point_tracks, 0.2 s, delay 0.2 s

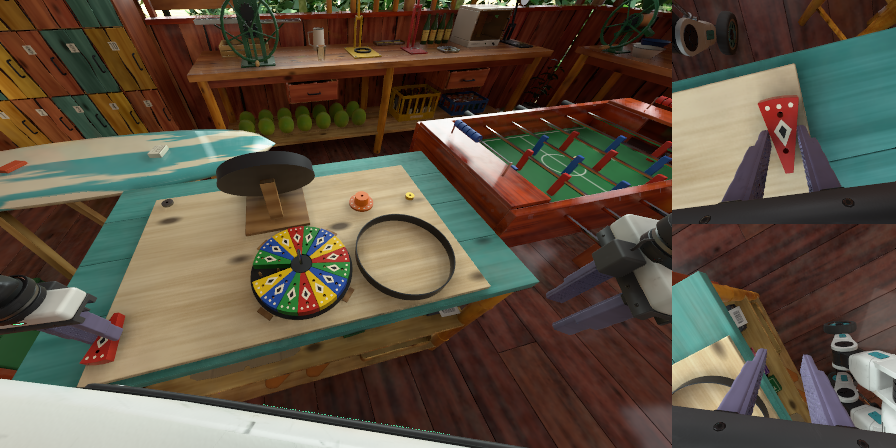R 378 144 373, 0 66 75, -38 70 -61, 45. L -498 237 478, 0 66 75, -99 11 -10, 34. Base. Head 7 49. Camera 559, 0 -66 -75
0: (634.1, 274.7, 0.283)
1: (557.1, 292.4, 0.393)
2: (566.4, 328.6, 0.354)
10: (48.0, 314.3, 0.388)
11: (88.0, 336.1, 0.476)
12: (115.8, 332.1, 0.481)
base: (0.000, 0.000, 0.000)
head: (0.120, 0.851)

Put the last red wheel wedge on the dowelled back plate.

0: (634.1, 274.7, 0.283)
1: (557.1, 292.4, 0.393)
2: (566.3, 328.6, 0.354)
10: (38.3, 310.6, 0.375)
11: (90.9, 332.4, 0.465)
12: (101.3, 330.8, 0.467)
